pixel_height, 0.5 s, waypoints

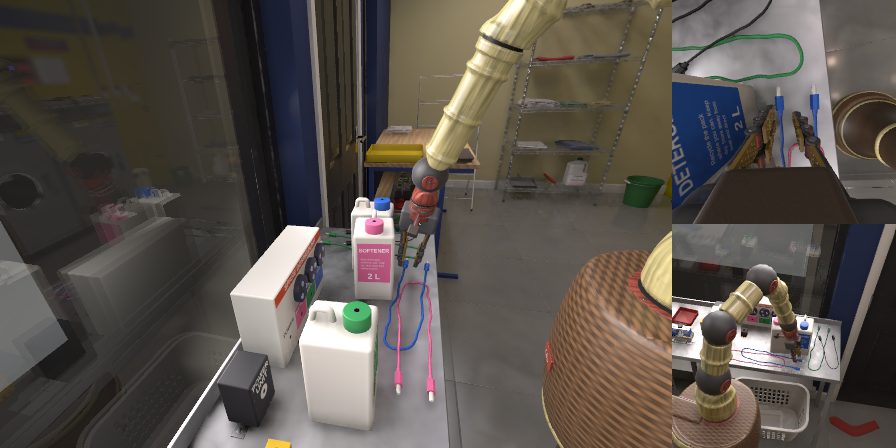R 188 493 768, -7 97 23, 92 15 -35, 28. Camera 539, -2 44 90, 100 5 0

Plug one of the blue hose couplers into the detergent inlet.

R408258044500500500500
